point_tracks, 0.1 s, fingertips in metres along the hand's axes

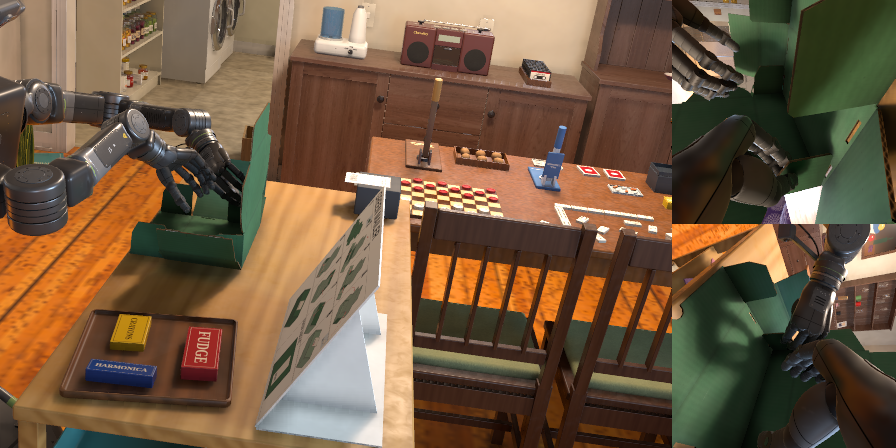R -301 -54 1801, 50 83 25, 21 -39 90, 76, tips 15 1 124, 21 92 125, 4 92 125, -12 93 122, -27 94 107. L -225 -56 1965, 67 71 22, 4 -34 94, 0, tips 16 -39 124, 21 -52 126, 4 -53 125, -12 -45 119, -28 -50 110. Base. Camera 779, 12 -92 -38
0: (160.9, 149.1, 1.771)
1: (183.8, 206.0, 1.758)
2: (200.2, 189.4, 1.844)
3 thumb: (0.015, 0.001, 0.124)
4 index: (0.021, 0.092, 0.125)
5 middle: (0.004, 0.092, 0.125)
6 ring: (-0.012, 0.093, 0.122)
7 little: (-0.027, 0.094, 0.107)
10: (200.3, 160.9, 1.938)
11: (237.8, 197.1, 1.974)
12: (236.5, 199.8, 1.956)
13 thumb: (0.016, -0.039, 0.124)
14 index: (0.021, -0.052, 0.126)
15 middle: (0.004, -0.053, 0.125)
16 ring: (-0.012, -0.045, 0.119)
17 little: (-0.028, -0.050, 0.110)
base: (0.000, 0.000, 0.000)

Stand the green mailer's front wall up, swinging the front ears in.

0: (135.6, 154.9, 1.752)
1: (165.3, 208.4, 1.741)
2: (179.6, 193.1, 1.818)
3 thumb: (0.015, 0.008, 0.124)
4 index: (0.021, 0.087, 0.125)
5 middle: (0.004, 0.087, 0.125)
6 ring: (-0.012, 0.088, 0.122)
7 little: (-0.027, 0.090, 0.109)
10: (201.6, 165.0, 1.944)
11: (237.6, 202.2, 1.982)
12: (236.4, 205.0, 1.963)
13 thumb: (0.018, -0.055, 0.118)
14 index: (0.020, -0.042, 0.122)
15 middle: (0.005, -0.050, 0.124)
16 ring: (-0.012, -0.047, 0.121)
17 little: (-0.027, -0.050, 0.110)
